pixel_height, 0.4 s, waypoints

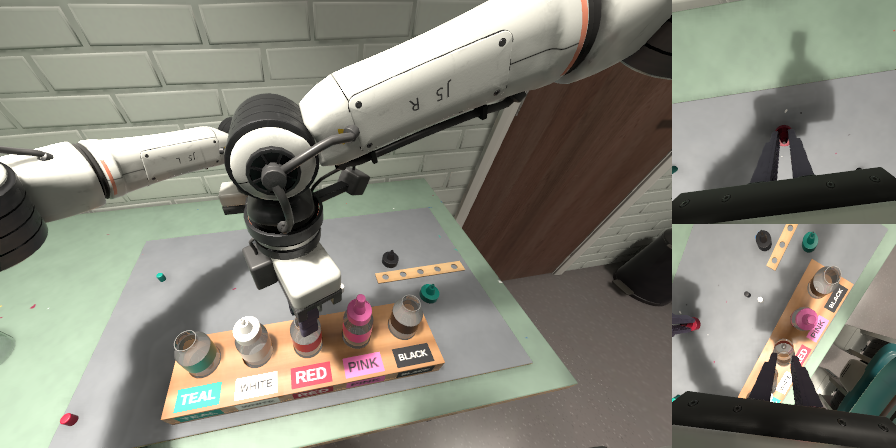R -47 350 176, 0 100 0, 51 0 -86, 25. L -157 454 410, 0 100 0, 98 0 17, 17. Base. Camera 489, 0 69 72, 100 0 0

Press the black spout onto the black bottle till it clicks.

R315305170500498500500 L261239065499500500483 B500500500
